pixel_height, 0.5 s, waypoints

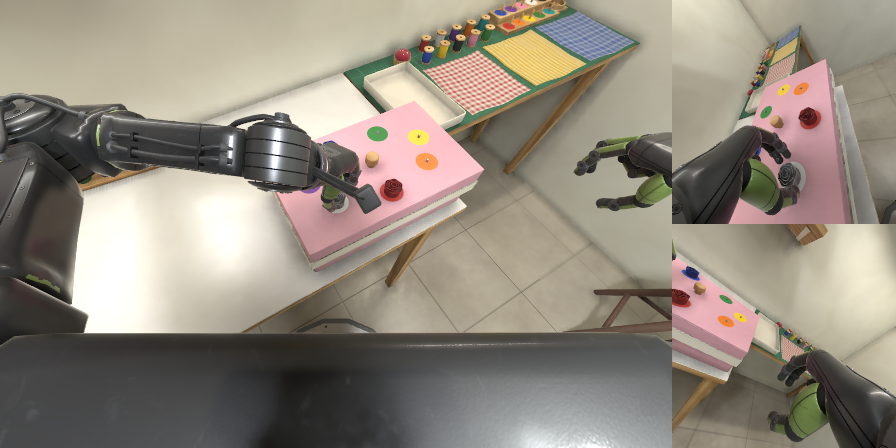R 417 351 258, -1 96 26, -26 -26 93, 43, tips 15 18 124, 24 76 125, 6 76 125, -10 40 66, -21 39 59. L 5 415 281, 1 100 1, -51 1 -86, 38, tips 15 -21 124, 24 -73 125, 6 -73 125, -10 -41 66, -21 -39 60. Base. Head 0 62. Camera 569, 0 88 47, 100 0 0

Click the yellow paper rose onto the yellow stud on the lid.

R596184219500500500499t500500500i500500500m500499500r500500500l500500500 L338191166499500500499t500500500i500499500m500500500r500500500l499499499 B500500500
